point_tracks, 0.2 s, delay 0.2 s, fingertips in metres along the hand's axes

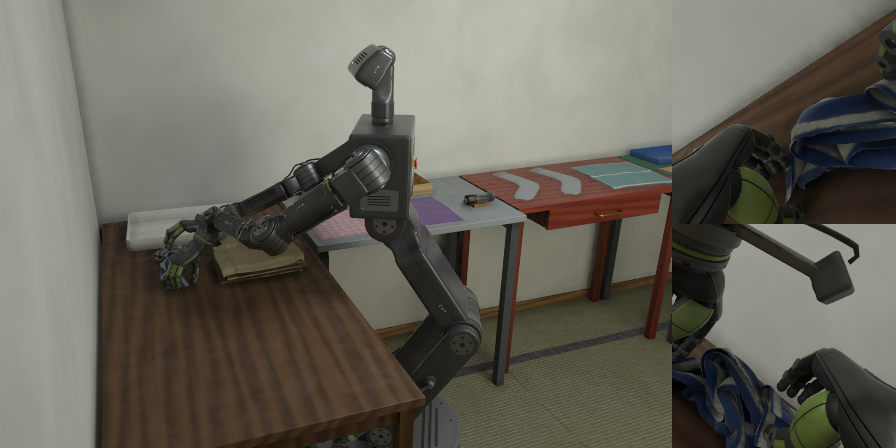R -523 85 2063, -58 82 -6, -63 -49 -60, 39, tips 15 20 124, 21 74 125, 4 75 125, -13 73 121, -28 75 110. L -471 179 1949, -5 94 33, 84 -14 52, 41, tips 14 -18 124, 21 -74 125, 4 -75 125, -13 -72 121, -28 -74 109. Base. Camera 899, -1 -93 -37
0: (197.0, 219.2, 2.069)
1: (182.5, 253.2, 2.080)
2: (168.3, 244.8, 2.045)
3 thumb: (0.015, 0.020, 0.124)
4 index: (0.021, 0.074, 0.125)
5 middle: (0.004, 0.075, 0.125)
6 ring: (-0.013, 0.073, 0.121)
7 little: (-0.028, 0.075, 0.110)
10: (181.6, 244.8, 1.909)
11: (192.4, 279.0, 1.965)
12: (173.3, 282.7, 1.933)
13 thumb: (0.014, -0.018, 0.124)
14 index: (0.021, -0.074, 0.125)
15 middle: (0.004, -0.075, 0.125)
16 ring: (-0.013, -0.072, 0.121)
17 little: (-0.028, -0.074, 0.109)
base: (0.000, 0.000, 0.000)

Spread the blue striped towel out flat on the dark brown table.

0: (196.8, 219.3, 2.070)
1: (181.0, 252.5, 2.077)
2: (169.4, 245.7, 2.049)
3 thumb: (0.015, 0.025, 0.124)
4 index: (0.021, 0.069, 0.125)
5 middle: (0.004, 0.070, 0.125)
6 ring: (-0.013, 0.069, 0.121)
7 little: (-0.028, 0.071, 0.109)
10: (181.2, 245.6, 1.909)
11: (185.7, 281.0, 1.954)
12: (179.6, 282.3, 1.943)
13 thumb: (0.017, -0.049, 0.116)
14 index: (0.020, -0.057, 0.122)
15 middle: (0.004, -0.063, 0.123)
16 ring: (-0.013, -0.065, 0.121)
17 little: (-0.028, -0.067, 0.109)
